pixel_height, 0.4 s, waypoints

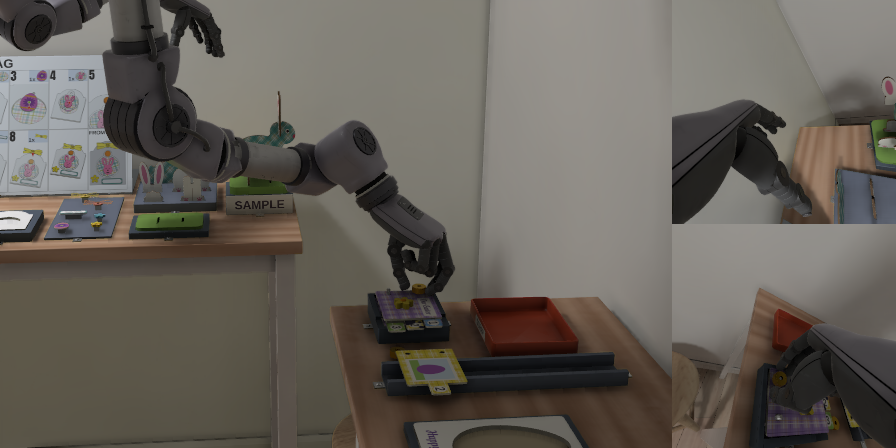R 122 559 1443, -1 100 1, 96 1 -29, 25, tips 15 27 124, 22 67 125, 5 67 125, -11 40 66, -27 38 59. L -287 327 2130, 0 100 0, -73 0 -68, 96, tips 15 12 123, 26 -105 124, 5 -106 125, -16 -106 122, -40 -102 103. Base. Camera 609, 0 31 95, 100 0 0

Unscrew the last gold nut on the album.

R418281051499583499488t500505500i499492500m500492500r500500500l500500500 L194053282 B500500500
